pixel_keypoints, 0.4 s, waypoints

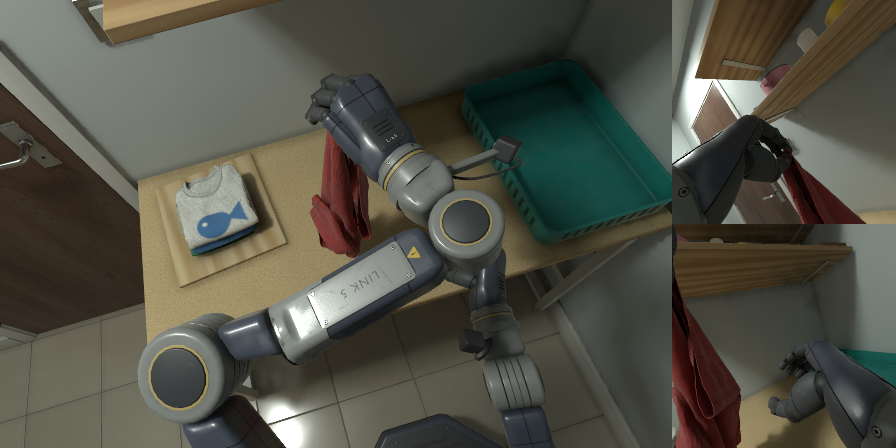R 178 25 683, -55 -45 70, 51 -85 -14, 45, tips 15 17 124, 21 77 126, 4 77 126, -13 77 121, -28 80 109. L 7 -147 523, -40 -27 88, 42 80 44, 0, tips 16 -47 121, 21 -59 126, 4 -57 125, -12 -53 121, -27 -55 109. Base. Camera 1687, -9 -46 -88

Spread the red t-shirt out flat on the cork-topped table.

R655585494586545493608502497t500500500i500500500m500499500r500501500l501499500 L550333498506341500499315497t502485493i498514495m500505498r500500500l500500500
